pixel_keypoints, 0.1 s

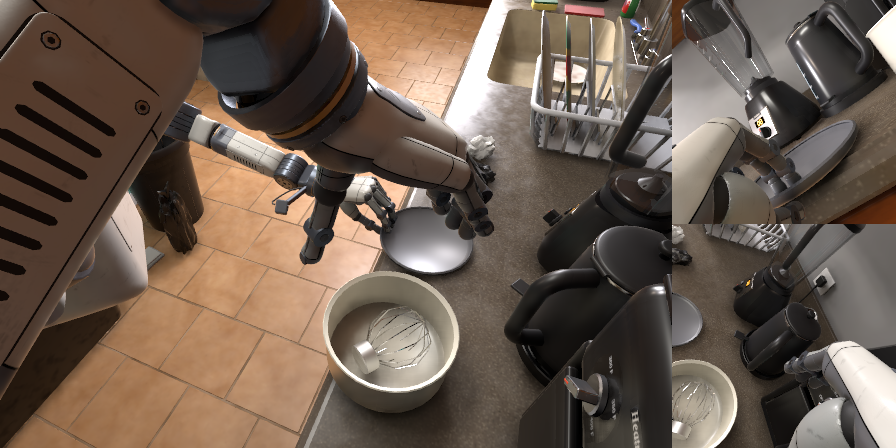R 37 3 313, 2 70 71, 92 -28 26, 96, tips 15 -12 123, 21 106 124, 4 106 125, -13 107 122, -28 104 102. L 95 5 808, 65 70 29, -64 31 70, 10, tips 15 -33 124, 24 -58 126, 6 -58 125, -10 -40 66, -21 -39 59. Camera 588, -2 -70 -71

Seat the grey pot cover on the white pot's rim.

R560285501 L508438501542505498550500504t500496500i500501500m500499500r500500500l500500500
